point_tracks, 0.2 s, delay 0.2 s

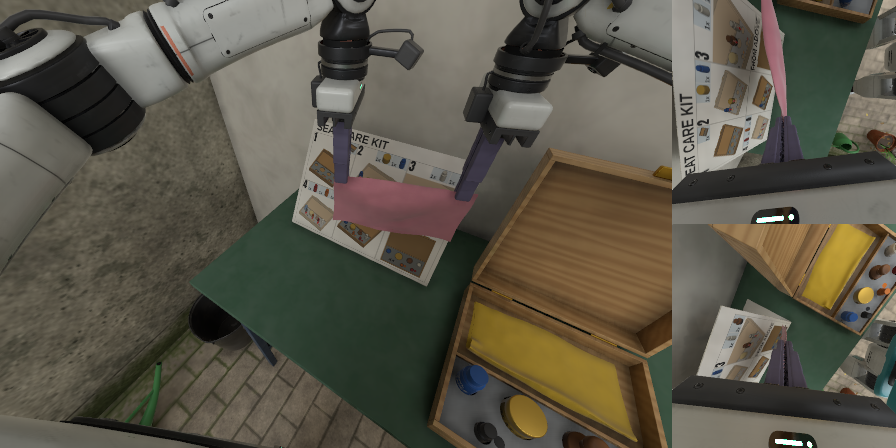R 221 -56 419, 0 70 72, -22 70 -68, 3. L 11 -93 454, 0 69 72, -22 71 -67, 3. Base. Head 8 46. Camera 536, 0 -69 -72
0: (496.3, 121.3, 0.333)
1: (462.0, 186.5, 0.427)
2: (463.8, 194.5, 0.412)
10: (342.4, 107.1, 0.368)
11: (339.6, 176.9, 0.447)
12: (342.0, 170.0, 0.462)
base: (0.000, 0.000, 0.000)
head: (0.145, 0.804)

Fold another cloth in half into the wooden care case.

0: (497.0, 121.3, 0.333)
1: (462.4, 186.1, 0.428)
2: (464.5, 194.9, 0.411)
10: (342.6, 107.0, 0.368)
11: (339.6, 177.2, 0.446)
12: (342.4, 169.6, 0.463)
base: (0.000, 0.000, -0.228)
head: (0.144, 0.804)
